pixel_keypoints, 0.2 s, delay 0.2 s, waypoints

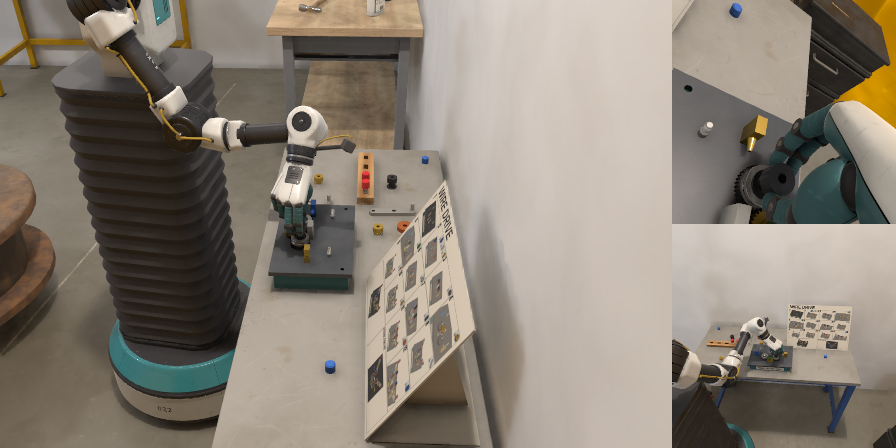R -81 4 1382, -1 81 58, -28 56 -78, 21, tips 14 29 124, 23 65 125, 6 64 125, -10 43 56, -22 42 51. Base. Camera 1696, 0 -82 -57

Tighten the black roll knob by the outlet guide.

R462432500466497495460505505t503513497i499493498m500493497r500500500l501499501 B500500500
